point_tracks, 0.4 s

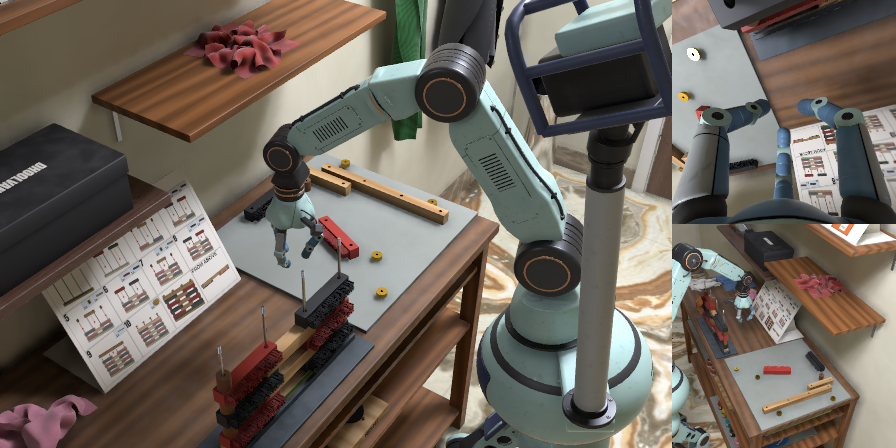R -90 60 1685, 0 80 61, -99 8 -10, 37, tips 0 -26 147, 23 13 146, -23 13 147. Base. Camera 1289, -1 -79 -61
0: (288.9, 204.9, 1.613)
1: (304.9, 251.3, 1.688)
2: (277.1, 253.6, 1.683)
3: (0.000, -0.026, 0.147)
4: (0.023, 0.013, 0.146)
5: (-0.023, 0.013, 0.147)
base: (0.000, 0.000, 0.000)

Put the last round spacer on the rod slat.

0: (307.5, 195.4, 1.722)
1: (321.8, 239.8, 1.796)
2: (295.5, 240.3, 1.795)
3: (0.000, -0.027, 0.147)
4: (0.023, 0.013, 0.147)
5: (-0.024, 0.013, 0.147)
